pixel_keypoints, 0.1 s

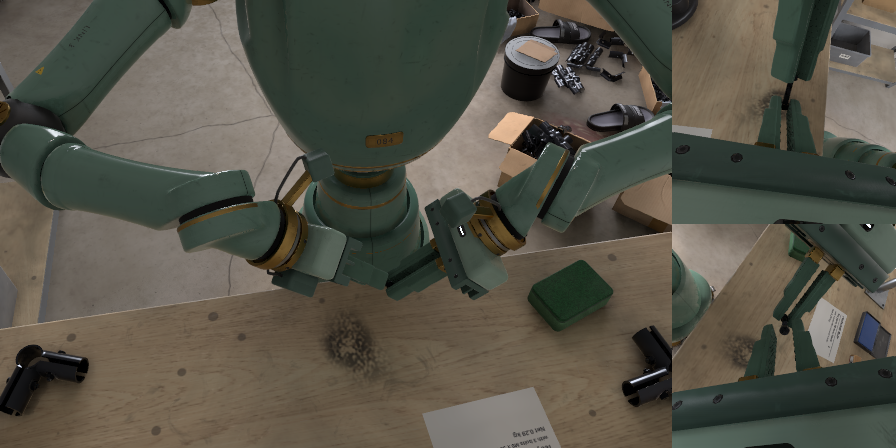R 36 59 710, 70 34 63, 63 12 -76, 19. L 71 70 734, -74 52 44, -17 -77 61, 8. Camera 759, -1 -61 -79

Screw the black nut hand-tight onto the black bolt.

R453524498518583494543567504 L645510500558577497562599503
